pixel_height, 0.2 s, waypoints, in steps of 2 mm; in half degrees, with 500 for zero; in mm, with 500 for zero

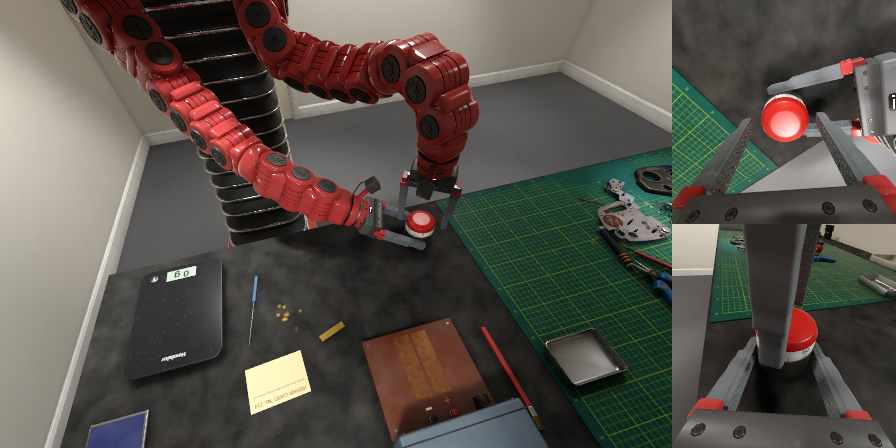R 157 540 433, 91 39 -9, -10 0 -99, 61. L 159 492 433, 0 100 1, -94 0 33, 80. Camera 1356, -4 76 65, 100 5 0

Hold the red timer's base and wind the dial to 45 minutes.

R417231408500500500490 L421219428500500500500
